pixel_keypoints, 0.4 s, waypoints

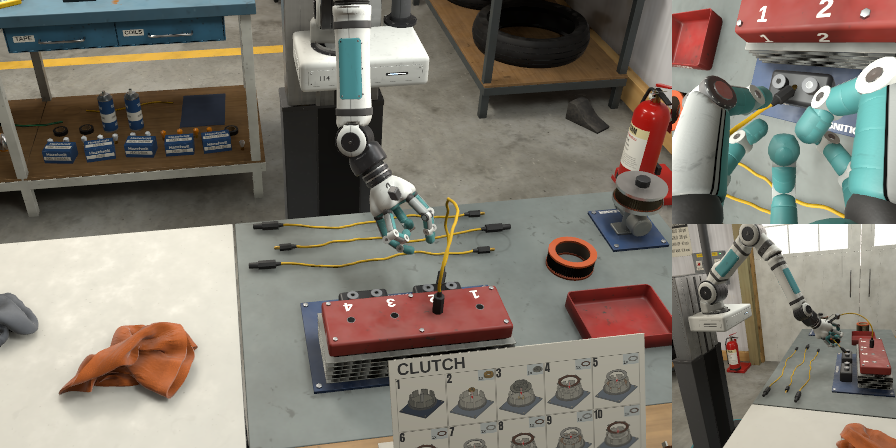R 174 37 1618, 54 84 4, -53 30 80, 35, tips 0 -31 146, 26 -8 108, 15 20 147, 12 -17 93, -23 -7 147. Base. Camera 1164, 0 -79 -61

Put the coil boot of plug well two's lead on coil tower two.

R560459511589534501588531512t500501500i500500500m500500500r500500500l500500499 B500500500
